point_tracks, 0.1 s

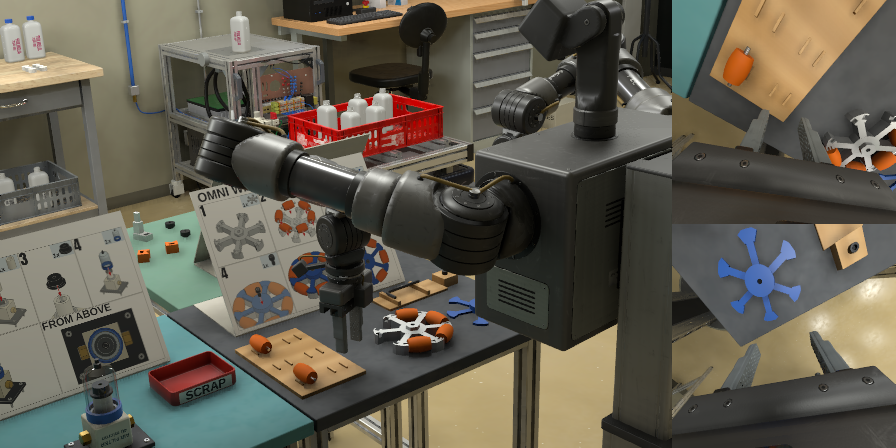R 365 48 1985, 5 94 34, -34 -31 89, 70. L 23 208 1736, 5 94 35, 51 -32 80, 42. Base. Camera 1697, -5 -94 -34
0: (514.2, 190.9, 1.944)
1: (524.5, 253.9, 1.945)
2: (502.5, 239.4, 2.025)
10: (344.8, 277.4, 1.694)
11: (356.5, 331.8, 1.760)
12: (339.3, 346.1, 1.711)
base: (0.000, 0.000, 0.000)

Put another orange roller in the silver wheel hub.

0: (514.2, 190.9, 1.944)
1: (524.6, 253.9, 1.945)
2: (502.5, 239.4, 2.025)
10: (324.4, 282.0, 1.678)
11: (339.2, 337.4, 1.741)
12: (316.1, 350.5, 1.698)
